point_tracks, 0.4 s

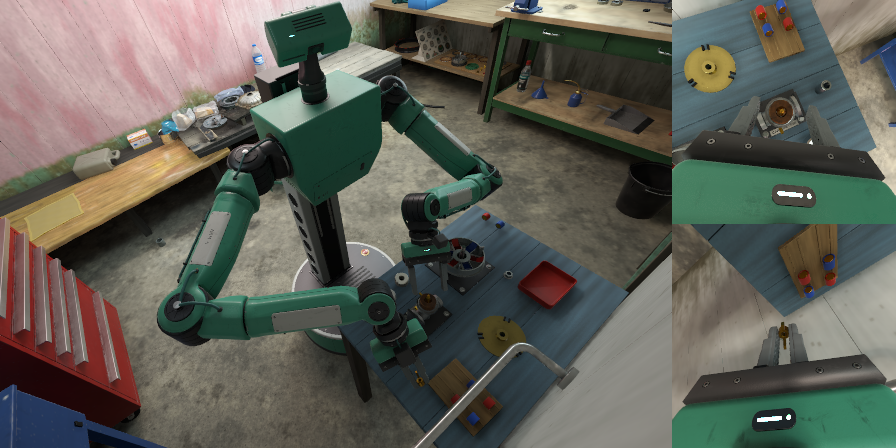R 175 328 680, 47 85 24, 88 -47 -4, 14. L 238 162 821, 16 97 18, -99 15 5, 64. Base. Camera 885, -14 -68 -72
0: (393.8, 334.3, 0.651)
1: (410.8, 381.3, 0.681)
2: (425.0, 374.1, 0.680)
10: (423.3, 241.2, 0.799)
11: (411.9, 288.7, 0.823)
12: (444.9, 284.0, 0.819)
base: (0.000, 0.000, 0.000)

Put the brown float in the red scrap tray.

0: (393.8, 334.3, 0.651)
1: (413.7, 379.8, 0.681)
2: (422.1, 375.6, 0.680)
10: (422.7, 250.3, 0.819)
11: (412.7, 296.2, 0.843)
12: (442.7, 291.9, 0.840)
